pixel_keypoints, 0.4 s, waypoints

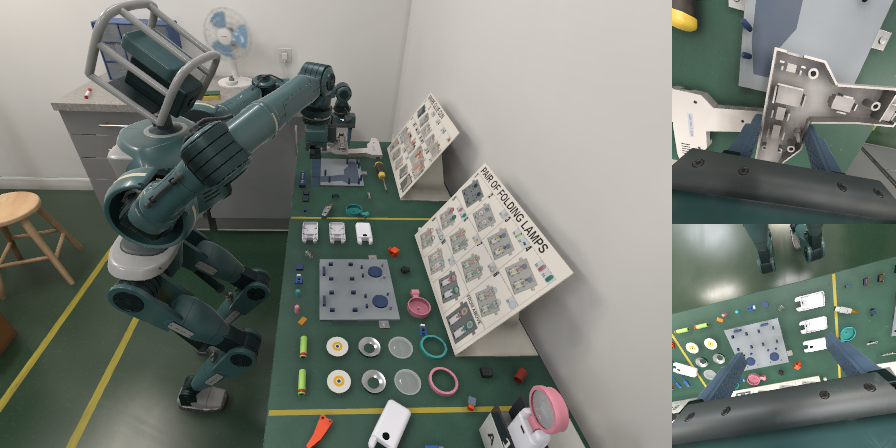R -48 -135 848, -4 79 61, -3 -61 79, 110. L 19 -348 1479, -4 79 61, -100 -1 -5, 57. Base. Camera 695, 4 -79 -61

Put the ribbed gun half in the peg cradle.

R480345500 L516354428505397431521398431 B500500500
